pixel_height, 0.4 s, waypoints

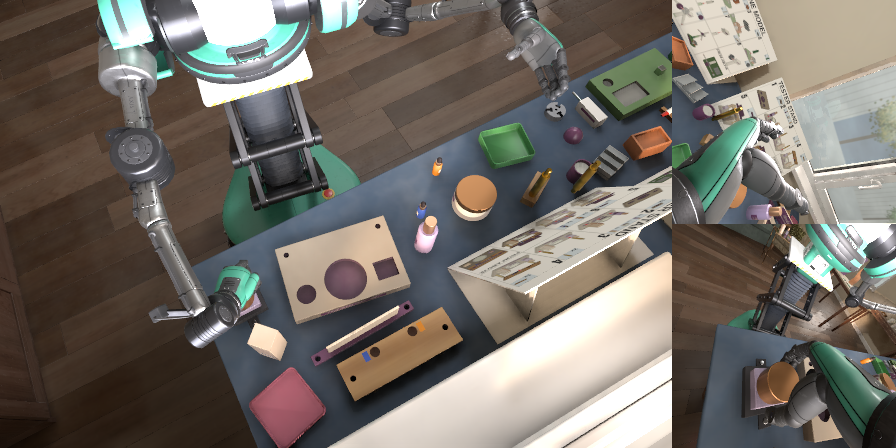R -252 956 271, 0 100 0, 8 0 100, 66, tips 15 7 125, 24 87 126, 6 87 125, -10 41 64, -22 39 58. L 355 730 645, -43 -16 -89, -84 -29 46, 96, tips 15 12 123, 21 -106 124, 4 -106 125, -13 -107 122, -28 -104 102. Base. Camera 1026, -5 91 41, 100 5 0

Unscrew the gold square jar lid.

R237294070500553500504t500498500i500502500m500502501r500499502l500500501 L536070297 B500500500
